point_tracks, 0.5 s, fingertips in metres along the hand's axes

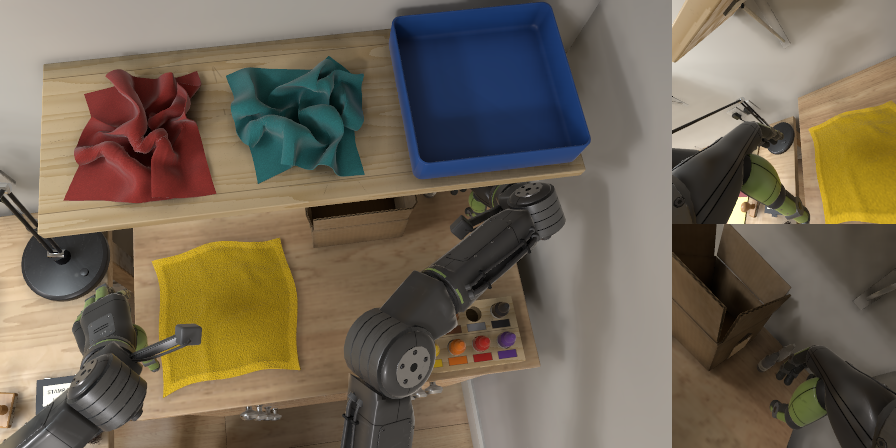R 226 -44 1032, -2 32 95, -34 -89 30, 29, tips 15 25 124, 24 69 125, 7 69 125, -10 40 66, -22 39 59. L -292 154 859, -1 32 95, 50 82 -27, 96, tips 15 12 123, 21 -106 124, 4 -106 125, -13 -107 122, -28 -104 102. Base. Camera 1044, 1 -32 -95
0: (480.8, 170.3, 0.918)
1: (469.4, 210.4, 1.025)
2: (458.0, 186.0, 1.039)
3 thumb: (0.015, 0.025, 0.124)
4 index: (0.024, 0.069, 0.125)
5 middle: (0.007, 0.069, 0.125)
6 ring: (-0.010, 0.040, 0.066)
7 little: (-0.022, 0.039, 0.059)
10: (106.3, 314.0, 0.746)
11: (152.0, 363.4, 0.844)
12: (119.7, 294.5, 0.875)
13 thumb: (0.015, 0.012, 0.123)
14 index: (0.021, -0.106, 0.124)
15 middle: (0.004, -0.106, 0.125)
16 ring: (-0.013, -0.107, 0.122)
17 little: (-0.028, -0.104, 0.102)
base: (0.000, 0.000, 0.000)

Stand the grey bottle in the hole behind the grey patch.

0: (460.3, 143.9, 0.943)
1: (451.4, 185.8, 1.049)
2: (440.1, 162.4, 1.064)
7 little: (-0.021, 0.039, 0.059)
10: (106.7, 313.7, 0.746)
11: (152.3, 363.2, 0.844)
12: (120.0, 294.4, 0.876)
